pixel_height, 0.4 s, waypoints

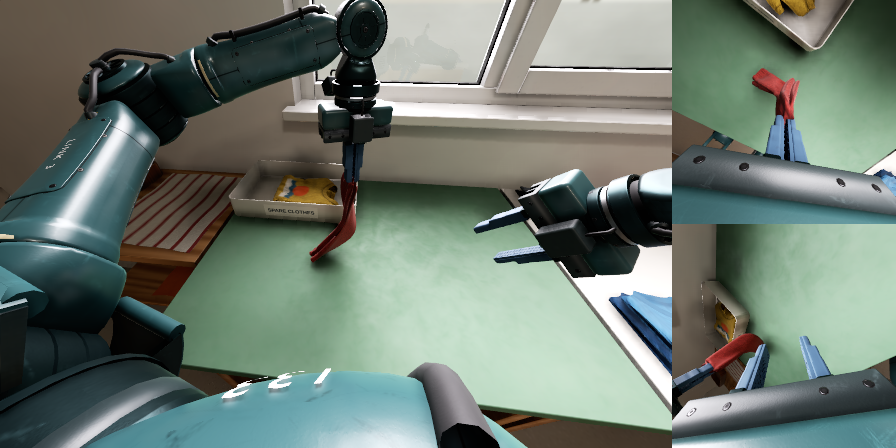R 243 249 238, -32 81 49, 54 58 -61, 44. L 30 214 380, 0 100 -1, 97 0 24, 3. Base. Head 22 42. Camera 452, 0 67 74, 100 0 0

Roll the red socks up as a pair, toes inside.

R506222240500500500500 L352155275500501500497 B500500500 E499500
